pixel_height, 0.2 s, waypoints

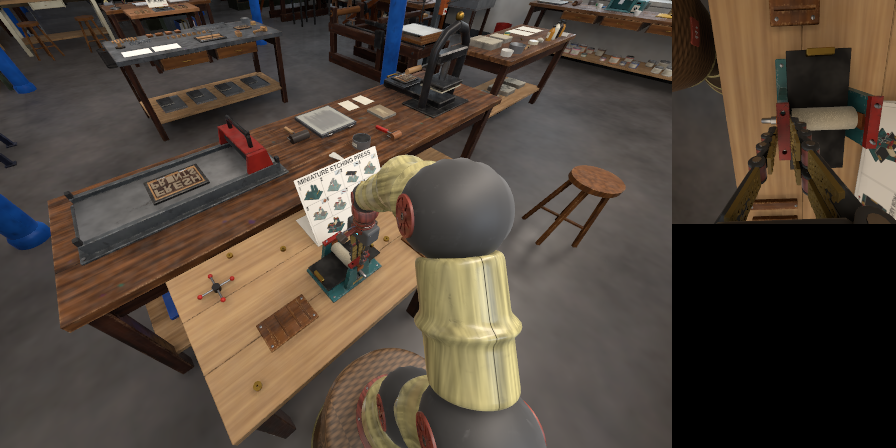R 81 741 506, 0 100 0, -63 0 78, 17. Base. Head -29 48. Camera 906, 0 75 66, 100 0 0

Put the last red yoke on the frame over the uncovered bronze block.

R358257160500501500483 B500500500
